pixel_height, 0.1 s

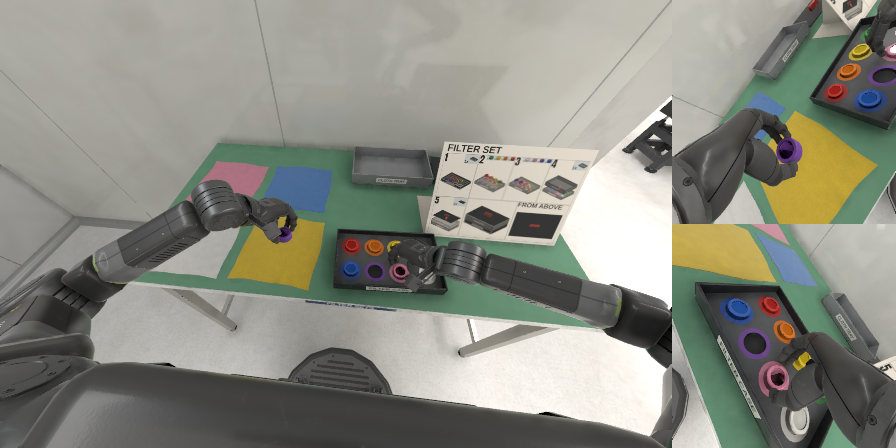R 187 590 295, 0 100 0, -47 0 88, 45, tips 15 17 125, 24 77 126, 6 76 126, -10 41 65, -21 39 59. L -142 490 351, 0 100 0, -52 0 -86, 35, tips 15 -21 124, 25 -72 125, 5 -72 125, -10 -43 55, -22 -42 51. Base. Head 6 52. Camera 632, 0 79 61, 100 0 0

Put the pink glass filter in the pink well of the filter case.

R402264064t500500500i500500500m500500500r500499501l500501500 L282232143500500500485t501486497i498508498m500506498r500500500l501501501 B500500500 E501500
